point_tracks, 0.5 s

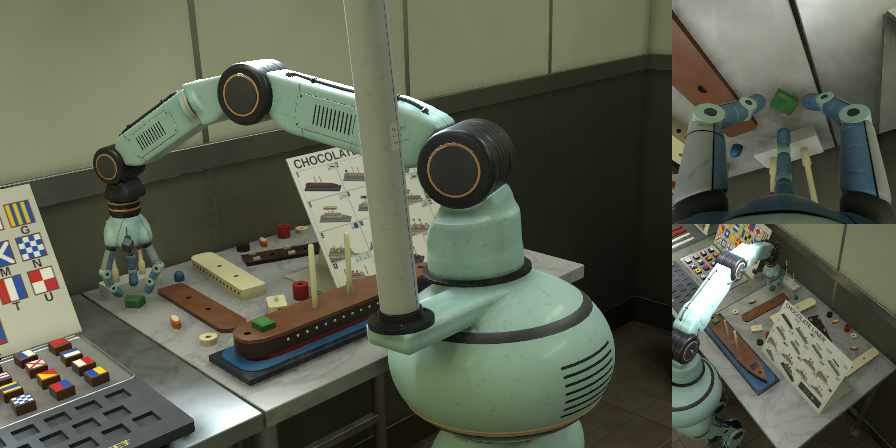R -403 122 1581, 2 95 31, -96 -6 26, 48, tips 0 -32 146, 28 16 147, -28 16 147. Base. Camera 1430, -6 -95 -30
0: (126.2, 227.1, 1.543)
1: (147.9, 285.6, 1.572)
2: (117.3, 282.8, 1.590)
3: (0.000, -0.032, 0.146)
4: (0.028, 0.016, 0.147)
5: (-0.028, 0.016, 0.147)
base: (0.000, 0.000, 0.000)

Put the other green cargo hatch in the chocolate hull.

0: (127.7, 238.9, 1.551)
1: (149.6, 296.9, 1.579)
2: (119.1, 294.0, 1.597)
5: (-0.027, 0.015, 0.147)
